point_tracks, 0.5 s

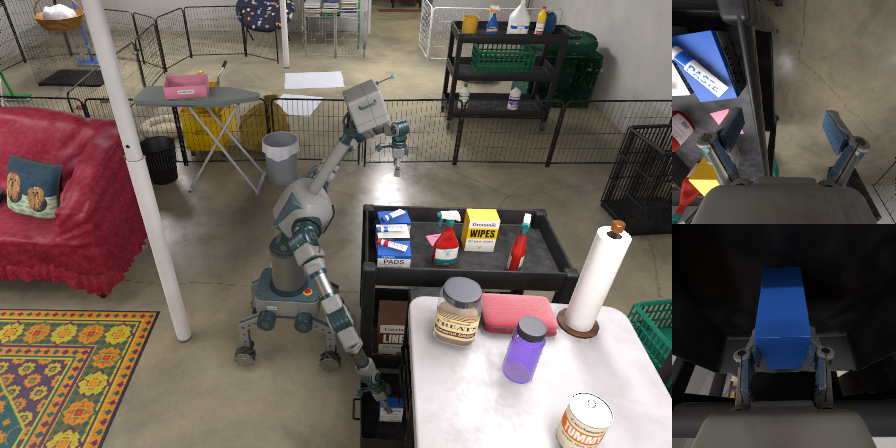R 234 798 2140, 41 75 51, 5 -58 81, 49. L 287 -253 2303, 0 81 59, 7 -59 81, 96. Base. Camera 2086, 0 -81 -59
0: (377.9, 388.1, 2.079)
1: (388.2, 410.8, 2.112)
2: (387.6, 396.9, 2.168)
10: (397.4, 147.1, 2.233)
11: (395.2, 163.9, 2.350)
12: (395.9, 176.1, 2.257)
base: (0.000, 0.000, 0.000)

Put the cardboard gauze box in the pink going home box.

0: (364.5, 378.5, 2.046)
1: (375.2, 401.6, 2.080)
2: (375.0, 388.0, 2.135)
10: (397.3, 147.0, 2.233)
11: (395.1, 163.8, 2.350)
12: (395.8, 176.0, 2.256)
